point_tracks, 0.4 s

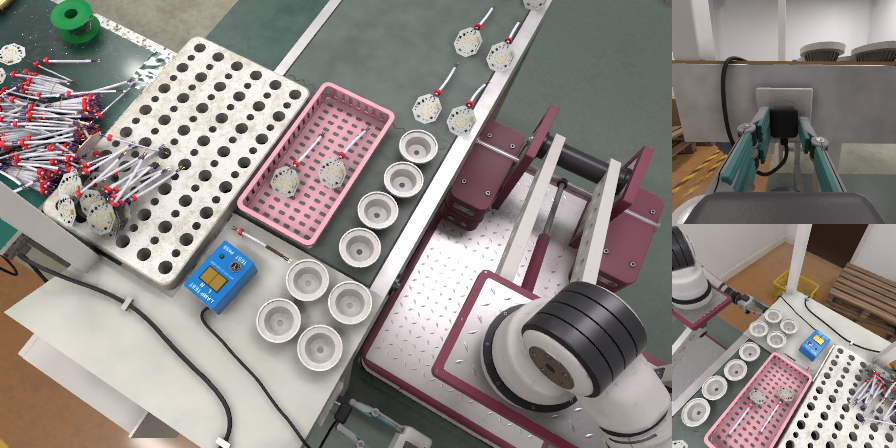R 28 360 938, -86 -51 8, 50 -80 33, 35. Camera 1660, 0 -39 -92
0: (406.6, 452.2, 0.929)
1: (343.0, 431.1, 0.929)
2: (357.6, 403.5, 0.947)

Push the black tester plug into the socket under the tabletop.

0: (400.5, 448.5, 0.931)
1: (341.6, 418.8, 0.937)
2: (347.3, 408.2, 0.944)
